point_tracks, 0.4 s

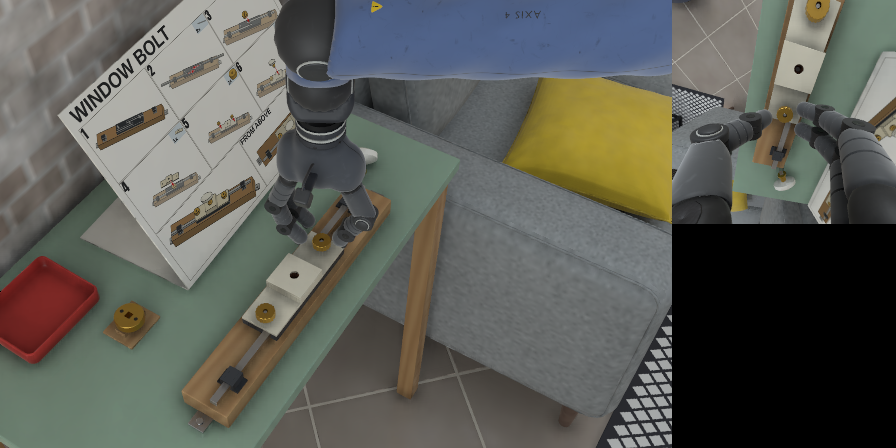R -19 7 1166, -1 64 77, -94 -26 21, 31, tips 0 -27 177, 15 26 178, -15 26 178. Base. Camera 992, 0 -64 -77
0: (320.2, 165.8, 1.074)
1: (338.5, 232.8, 1.161)
2: (303.0, 222.9, 1.171)
3: (0.000, -0.027, 0.177)
4: (0.015, 0.026, 0.178)
5: (-0.015, 0.026, 0.178)
base: (0.000, 0.000, 0.000)

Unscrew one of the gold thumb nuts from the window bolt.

0: (321.4, 176.8, 1.090)
1: (339.2, 242.0, 1.177)
2: (304.5, 232.3, 1.188)
3: (0.000, -0.028, 0.176)
